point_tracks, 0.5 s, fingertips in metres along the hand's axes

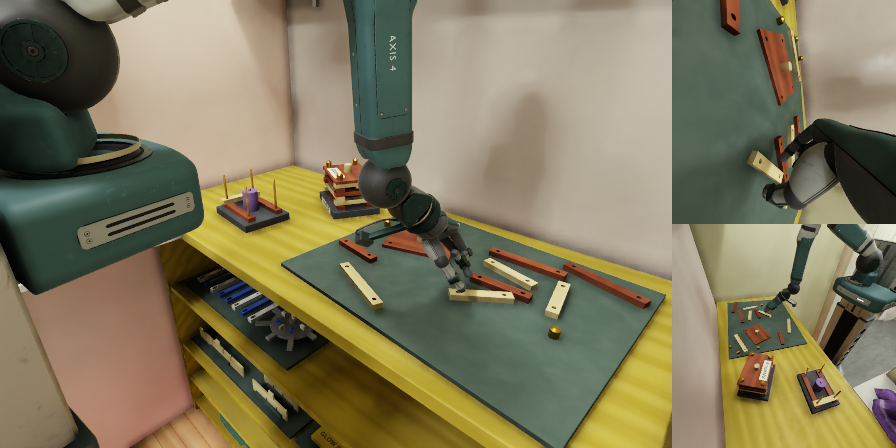R 216 90 674, 49 87 4, 49 -32 81, 23, tips 15 21 124, 15 74 125, 6 44 75. Base. Camera 424, -1 -91 -42
0: (427.9, 214.3, 0.669)
1: (459.0, 281.4, 0.656)
2: (464.9, 270.6, 0.691)
3 thumb: (0.015, 0.021, 0.124)
4 index: (0.015, 0.074, 0.125)
5 middle: (0.006, 0.044, 0.075)
base: (0.000, 0.000, 0.000)

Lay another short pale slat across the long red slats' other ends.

0: (423.0, 217.3, 0.675)
1: (460.1, 280.5, 0.664)
2: (465.6, 268.2, 0.698)
base: (0.000, 0.000, -0.001)
